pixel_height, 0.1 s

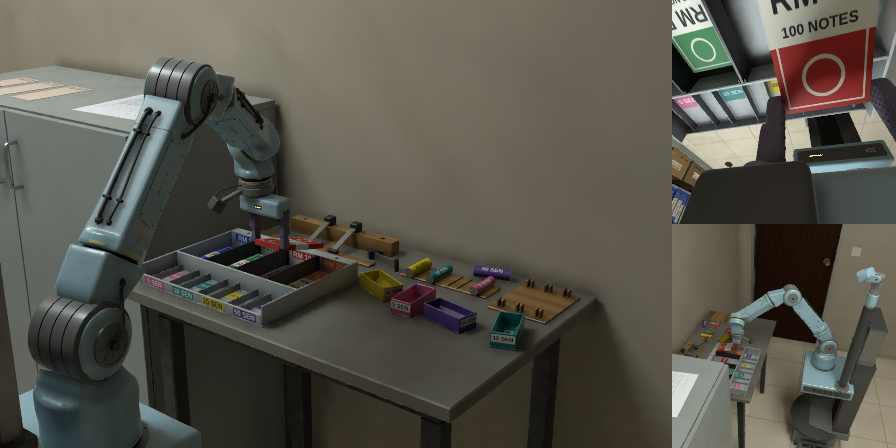R -160 599 1691, 1 100 1, 78 0 -62, 64. Base. Camera 724, 0 32 95, 100 1 0

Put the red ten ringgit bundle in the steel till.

R249233119500501501491
